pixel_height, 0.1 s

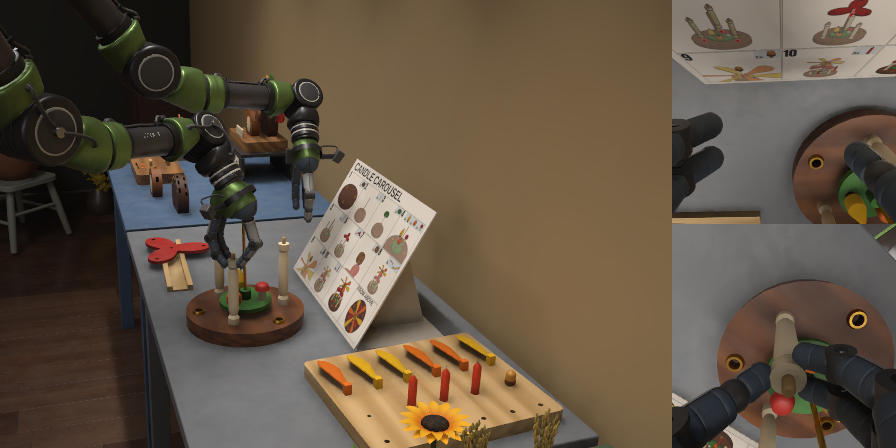R -172 522 1328, 0 100 1, -90 -1 44, 12, tips 0 -15 144, 12 14 145, -12 15 146. L -51 498 1582, 0 100 -3, 20 -3 -98, 75, tips 0 47 145, 12 -46 147, -12 -45 147. Base. Camera 685, 1 32 95, 100 -3 0

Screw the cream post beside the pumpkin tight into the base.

R233259163499559500488t500503499i500498499m500497499 L304208187500500500501t500501500
